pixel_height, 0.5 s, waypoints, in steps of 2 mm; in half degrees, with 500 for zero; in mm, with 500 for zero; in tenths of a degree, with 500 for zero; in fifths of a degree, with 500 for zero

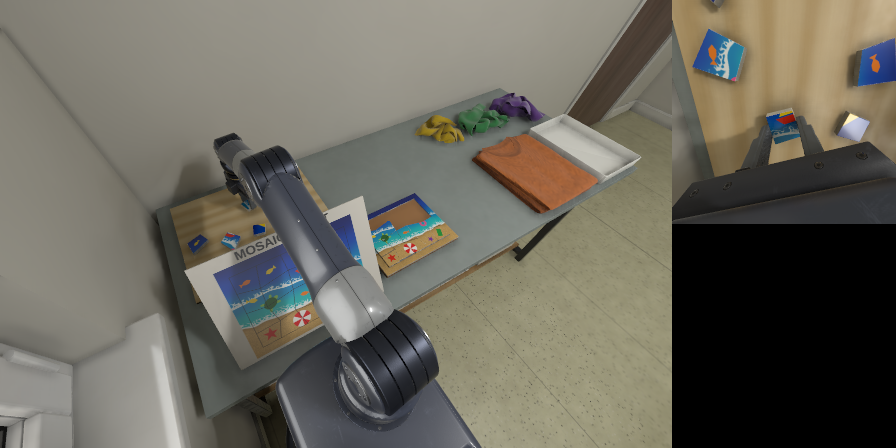R -293 744 659, 0 100 1, 73 1 -68, 37. Base. Head -29 53. Camera 1590, 0 80 60, 100 0 0

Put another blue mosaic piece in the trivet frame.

R306194433499447500494 B500500500
